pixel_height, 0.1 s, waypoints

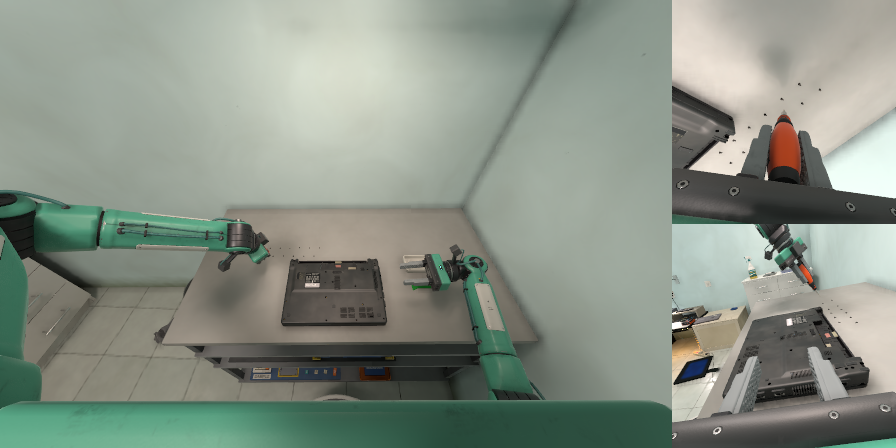R 227 640 390, -99 12 -1, -1 0 100, 50. L -259 634 483, 0 88 48, -62 -38 69, 26. Base. Head 0 46. Camera 758, 0 72 69, 100 0 0

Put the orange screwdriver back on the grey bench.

R405273118 L262248128500500500474 B500500500 E503500
